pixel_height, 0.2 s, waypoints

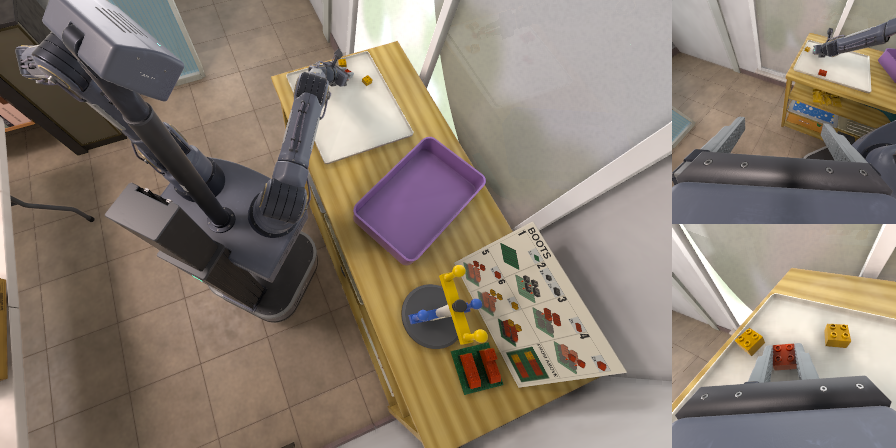R 75 1130 1111, 54 55 64, 76 0 -65, 30. L -623 840 812, 61 62 50, 63 0 -77, 110. Base. Camera 1156, 2 94 35, 100 -2 0

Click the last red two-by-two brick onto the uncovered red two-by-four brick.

R346069041500500500471 L126071317 B500500500
